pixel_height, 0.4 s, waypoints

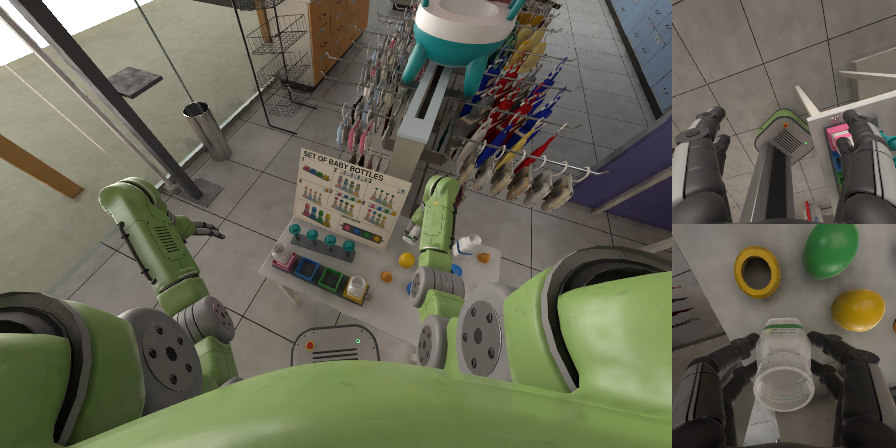R 313 777 418, 0 100 0, -64 0 -77, 50, tips 18 -33 147, 18 33 147, -18 33 146, -18 -33 146. L -425 630 277, 0 100 0, 69 0 72, 126, tips 18 74 147, 18 -74 147, -18 -74 147, -18 74 147. Base. Camera 846, 0 87 50, 100 0 0

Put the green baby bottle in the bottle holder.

R418226120500500500485t500513497i500479495m500480495r500521495 L196247216500500500500 B500500501
